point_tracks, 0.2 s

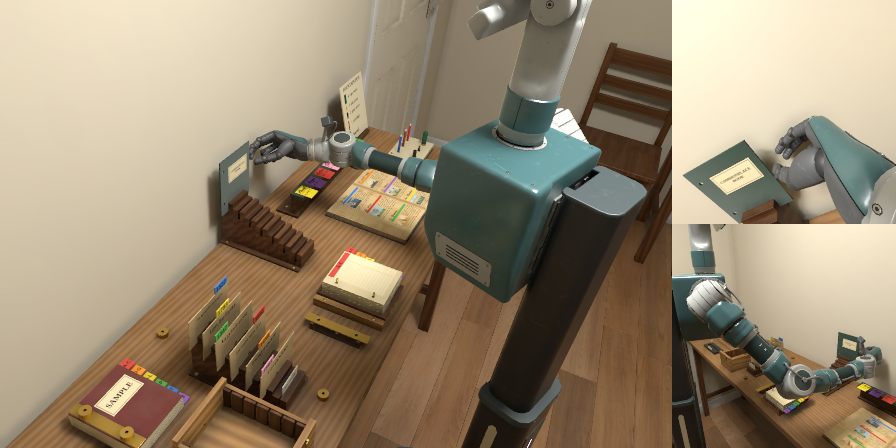R -203 -169 1468, -82 50 -29, -57 -65 50, 13, tips 15 33 124, 23 61 126, 6 61 126, -10 40 66, -21 39 59. Base. Camera 955, 9 -79 -60
0: (294.4, 134.2, 1.503)
1: (257.9, 159.7, 1.460)
2: (251.2, 151.9, 1.476)
3: (0.015, 0.033, 0.124)
4: (0.023, 0.061, 0.126)
5: (0.006, 0.061, 0.126)
6: (-0.010, 0.040, 0.066)
7: (-0.021, 0.039, 0.059)
base: (0.000, 0.000, 0.000)

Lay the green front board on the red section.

0: (293.9, 135.0, 1.500)
1: (257.2, 160.5, 1.457)
2: (250.7, 152.7, 1.473)
